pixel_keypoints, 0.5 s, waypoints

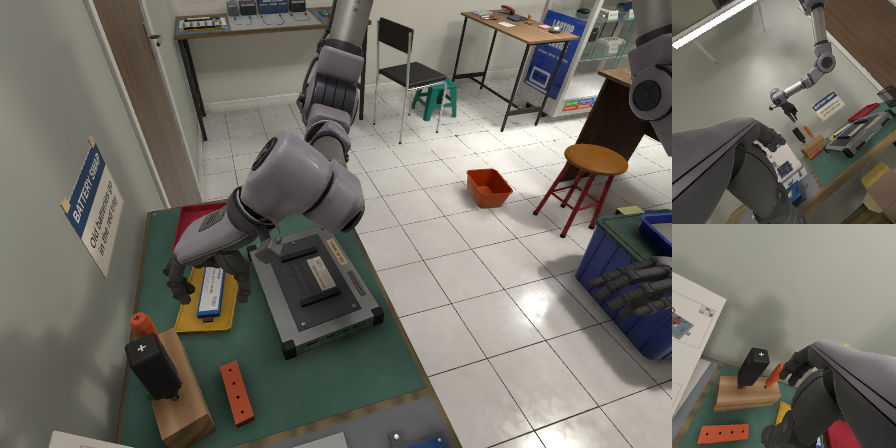R -170 97 519, -7 78 62, -100 -7 -3, 61, tips 15 9 124, 24 85 125, 5 85 125, -11 40 66, -27 37 60. L 458 125 609, -68 60 43, 73 45 51, 96, tips 15 12 123, 26 -105 124, 5 -106 125, -16 -106 122, -40 -102 103. Base. Camera 688, 0 -75 -66

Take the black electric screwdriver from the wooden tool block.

R309530446351621482284651396t500500500i500500500m500500500r500500500l500500501 L853551499t500500500i500500500m500500500 B500500500
